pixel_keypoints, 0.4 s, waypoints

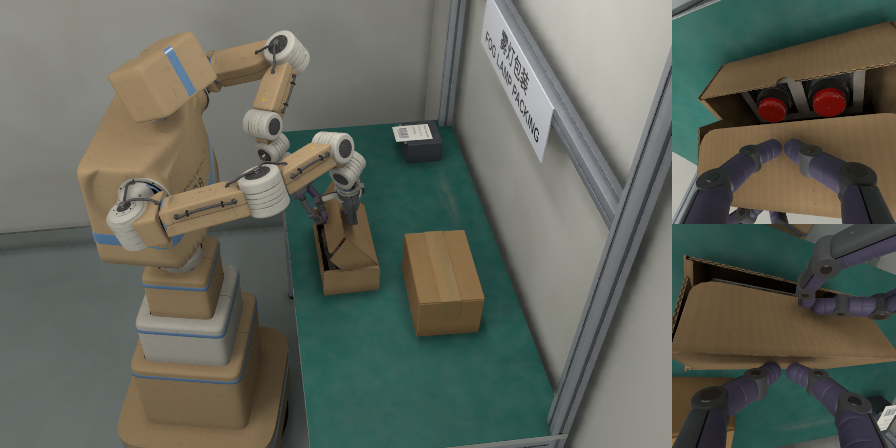R 32 -24 1967, 2 44 90, -29 -86 43, 4, tips 0 -11 147, 0 10 147. L -34 -17 2010, 53 74 42, 15 -57 81, 1, tips 0 8 145, 0 -10 147. Base. Camera 2340, -1 -72 -69

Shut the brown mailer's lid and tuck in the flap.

R502458506504494506502486505t500500500i500500500 L459450510485496511483506508t500503502i500500500 B500500500
